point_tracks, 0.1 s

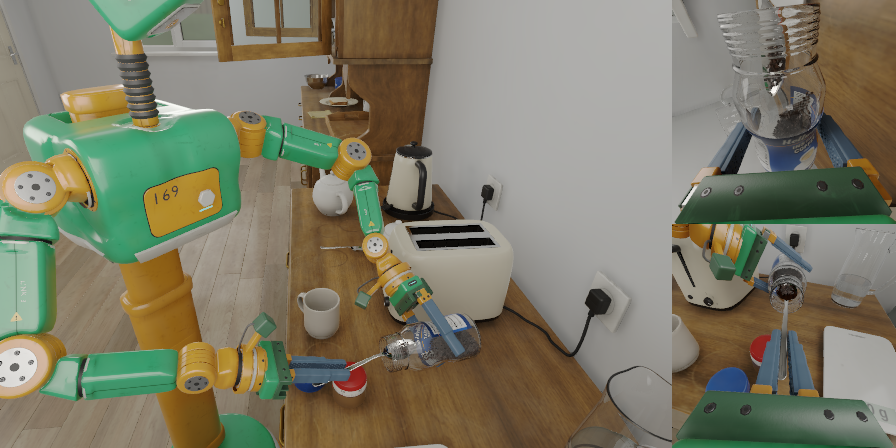R 7 243 644, 89 17 42, 29 48 -83, 10. L 192 226 675, 49 78 -39, -16 52 84, 73. Camera 1419, 1 -87 -49
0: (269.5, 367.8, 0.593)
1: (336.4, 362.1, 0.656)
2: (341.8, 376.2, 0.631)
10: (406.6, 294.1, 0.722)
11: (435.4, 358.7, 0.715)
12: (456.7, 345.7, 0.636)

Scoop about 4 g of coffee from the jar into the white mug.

0: (254.3, 371.5, 0.588)
1: (324.2, 367.4, 0.646)
2: (327.5, 377.2, 0.629)
10: (406.4, 293.6, 0.722)
11: (436.2, 357.6, 0.710)
12: (455.4, 345.9, 0.640)
